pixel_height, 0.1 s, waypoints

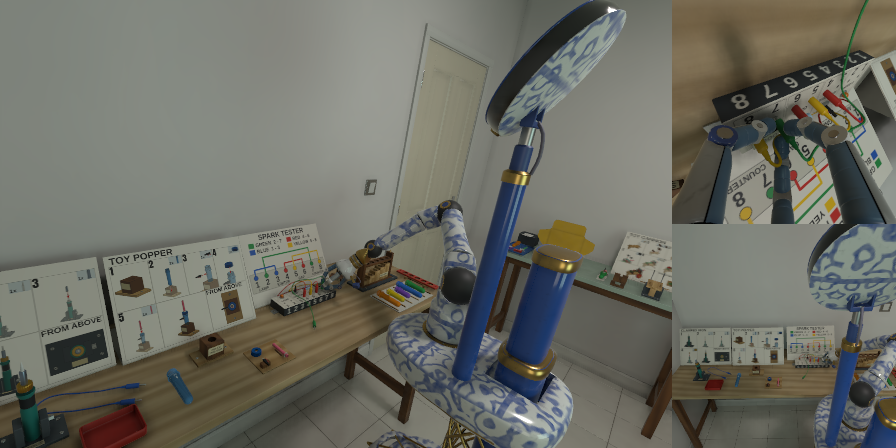R 33 649 1292, -71 70 -5, -68 -71 -18, 12, tips 0 -19 147, 11 2 143, -11 3 143. Base. Camera 711, 4 29 96, 99 -13 0

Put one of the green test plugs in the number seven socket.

R323283061500499499488t500503499i501505503m497505503 B500500500
